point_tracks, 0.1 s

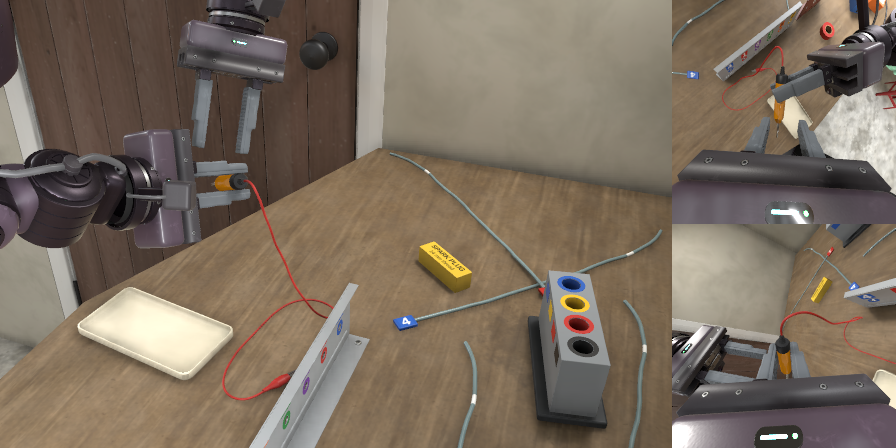R -109 -45 760, 63 -11 77, 10 99 7, 17. L -129 -95 791, -14 99 8, -90 -10 -42, 40. Base. Camera 578, 0 -84 -53
0: (140.9, 189.6, 0.667)
1: (232.1, 164.2, 0.759)
2: (235.7, 197.8, 0.761)
10: (234.5, 31.6, 0.781)
11: (194.4, 135.0, 0.778)
12: (245.7, 142.8, 0.803)
base: (0.000, 0.000, 0.000)

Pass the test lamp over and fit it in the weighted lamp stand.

0: (176.0, 189.6, 0.659)
1: (267.5, 178.3, 0.749)
2: (269.7, 196.8, 0.749)
10: (238.2, 6.7, 0.779)
11: (197.8, 110.2, 0.776)
12: (249.1, 118.8, 0.801)
